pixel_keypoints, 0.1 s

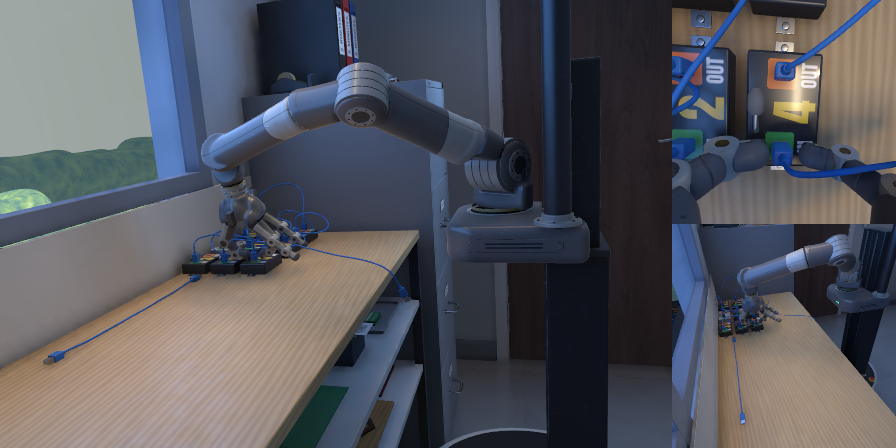R -205 84 1422, 21 90 39, 94 -8 -32, 24, tips 0 -25 157, 30 124 157, 0 22 160, -30 123 159. Base. Camera 378, -9 -98 -19

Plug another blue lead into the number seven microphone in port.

R409480514409548500428547498t500500500i500500500m500500500r500503498 B500500500
